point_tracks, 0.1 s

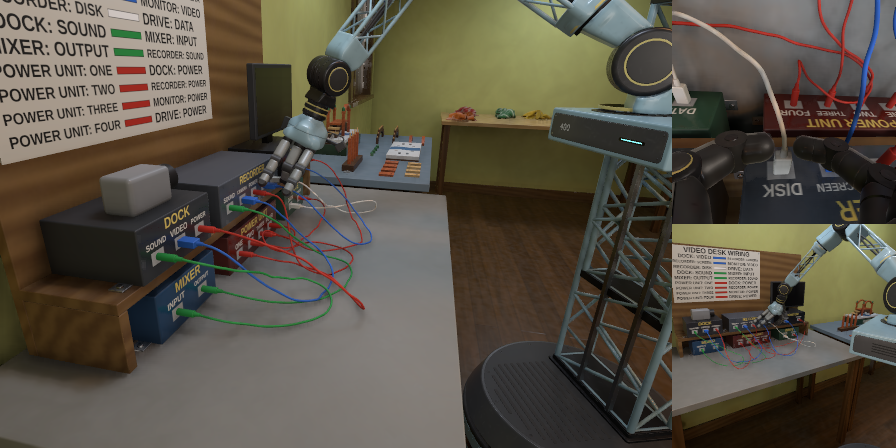R -122 -105 1061, -38 88 29, -16 24 -96, 16, tips 0 -21 158, 30 125 157, 0 18 160, -30 120 161. Camera 421, 2 -93 -35
0: (303.9, 137.3, 1.027)
1: (288.8, 180.6, 1.078)
2: (285.0, 182.6, 1.044)
3: (0.000, -0.021, 0.158)
4: (0.030, 0.125, 0.157)
5: (0.000, 0.018, 0.160)
6: (-0.030, 0.120, 0.161)

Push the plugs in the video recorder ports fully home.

0: (306.9, 131.1, 1.013)
1: (291.1, 174.7, 1.067)
2: (286.9, 176.9, 1.029)
3: (0.000, -0.023, 0.158)
5: (0.000, 0.021, 0.160)
6: (-0.030, 0.125, 0.156)
